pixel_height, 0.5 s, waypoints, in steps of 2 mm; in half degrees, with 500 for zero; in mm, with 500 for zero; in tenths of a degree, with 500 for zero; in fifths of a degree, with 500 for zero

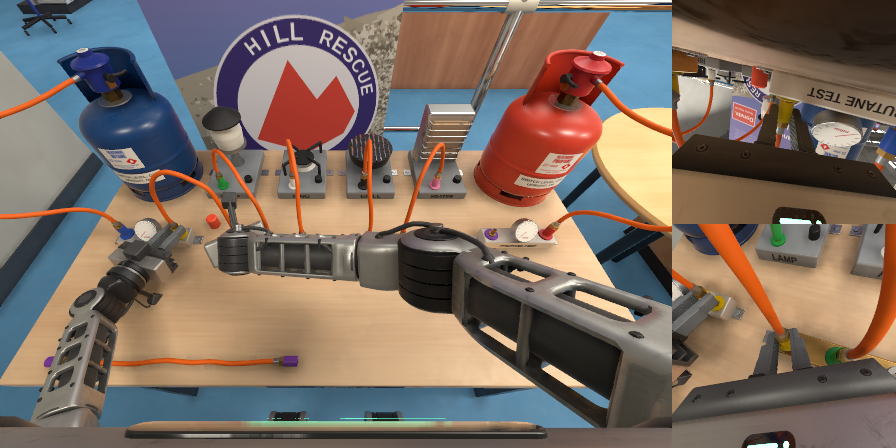R -223 527 341, -34 73 59, 87 0 50, 17. L -377 532 366, 25 18 95, -97 -1 26, 17. Base. Head 0 54. Camera 1325, 0 81 58, 100 0 0

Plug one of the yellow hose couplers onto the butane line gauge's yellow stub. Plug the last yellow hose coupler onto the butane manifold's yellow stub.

R238237398499500499483 L174229396494500500483 B500500500
